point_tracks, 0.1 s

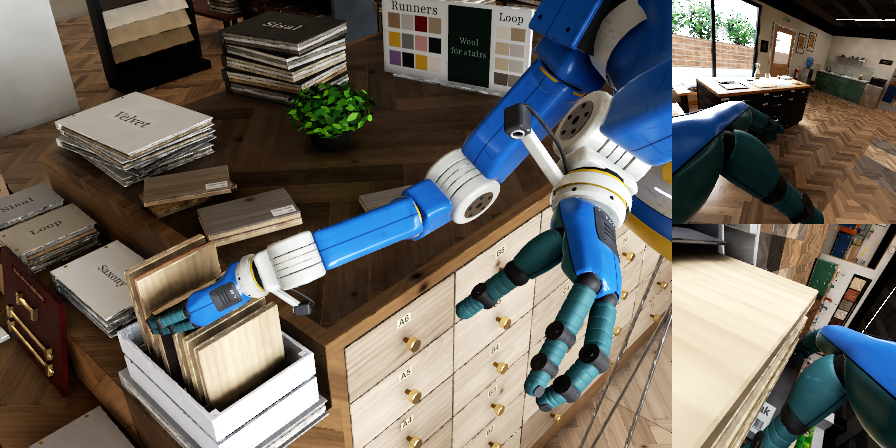R -237 130 1106, -58 8 81, -70 47 -54, 96, tips 16 -20 119, 21 111 121, 5 110 124. L 132 94 544, -70 72 7, -29 -37 88, 96, tips 15 12 123, 21 -106 124, 4 -106 125. Camera 765, -8 -85 -52
0: (220.7, 305.4, 1.009)
1: (216.0, 285.2, 1.137)
2: (157.1, 323.7, 1.075)
3: (0.016, -0.020, 0.119)
4: (0.021, 0.111, 0.121)
5: (0.005, 0.110, 0.124)
10: (611.8, 233.1, 0.535)
11: (467.9, 306.4, 0.595)
12: (542.5, 384.1, 0.493)
13: (0.015, 0.012, 0.123)
14: (0.021, -0.106, 0.124)
15: (0.004, -0.106, 0.125)

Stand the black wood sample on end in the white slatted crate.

0: (222.8, 310.2, 1.014)
1: (218.1, 289.5, 1.143)
2: (159.7, 328.2, 1.080)
3: (0.014, 0.000, 0.124)
4: (0.020, 0.085, 0.127)
5: (0.004, 0.096, 0.126)
10: (612.9, 233.2, 0.535)
11: (468.8, 306.7, 0.595)
12: (543.6, 384.3, 0.492)
